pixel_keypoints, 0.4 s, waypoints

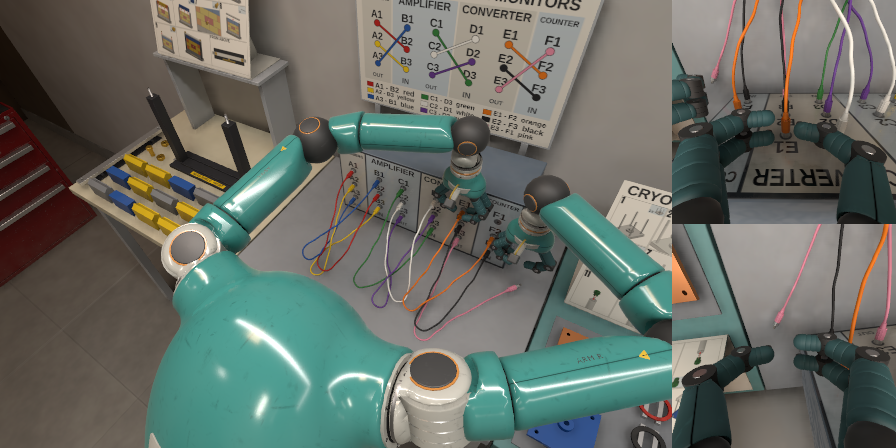R 405 86 892, 16 58 80, -78 -42 46, 19, tips 0 -18 129, 12 17 131, -12 17 131. L 285 -24 923, 17 59 79, -79 -39 47, 18, tips 0 18 129, 12 -17 130, -12 -17 130. Base. Camera 868, -10 -67 -74

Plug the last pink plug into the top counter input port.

R690527532685578528674564528t500500500i500500500m500500500 L627434483614481486633493483t500500500i500501500m500501500 B500500500
